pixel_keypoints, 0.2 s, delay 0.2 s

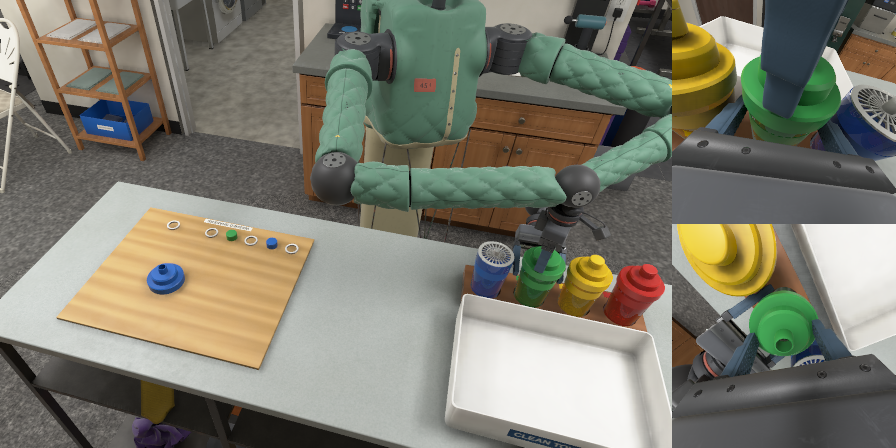R 493 75 1121, -1 74 68, -55 56 -62, 75. L 494 122 1164, -24 86 -44, -97 -18 18, 92. Base. Camera 987, 1 -74 -67

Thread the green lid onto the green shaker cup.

R723493503710534498702563509 L702509500 B500500500
